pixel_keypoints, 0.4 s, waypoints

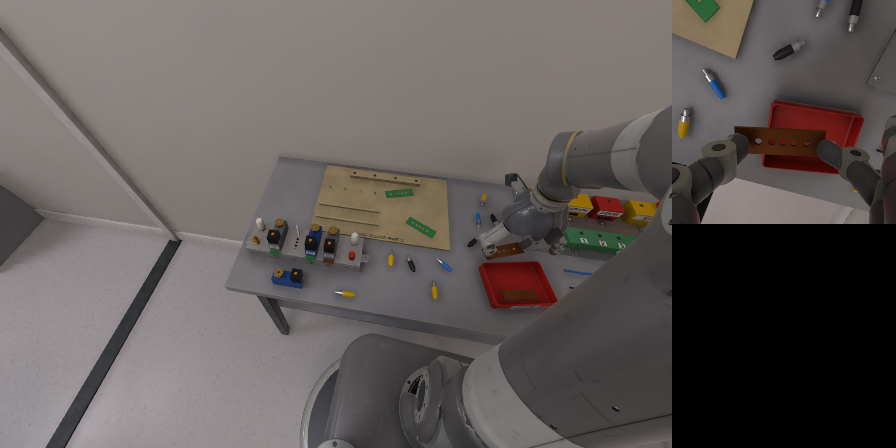R 408 52 673, 10 55 83, 98 -19 1, 63, tips 0 -45 176, 30 101 174, 0 42 178, -30 98 176. Camera 731, 0 -56 -83

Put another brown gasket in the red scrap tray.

R723504490681548495711544485t500511499i500506496m500485497r500500500
